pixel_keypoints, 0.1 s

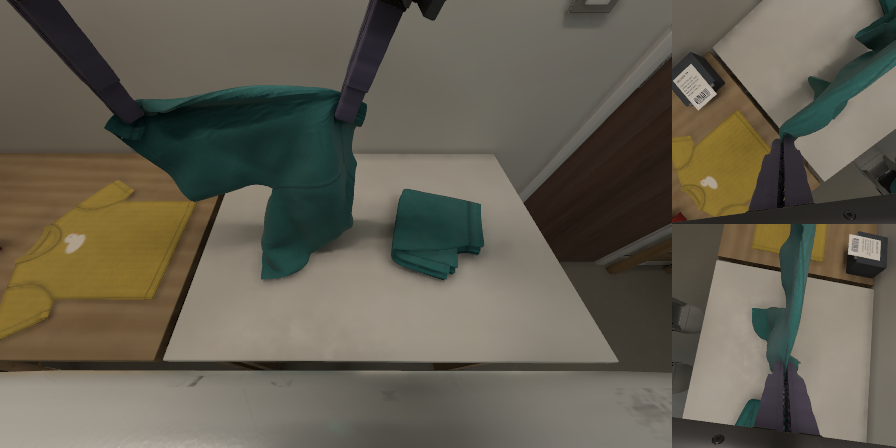R 14 -146 293, -31 50 81, 1 -85 52, 3. L -264 -145 292, 0 49 87, 85 46 -26, 3. Base. Head 0 54. Camera 1291, 0 -58 -81

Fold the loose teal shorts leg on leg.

R559138503511331506511318498 L172130502293329503284322499 B500500500 E500500
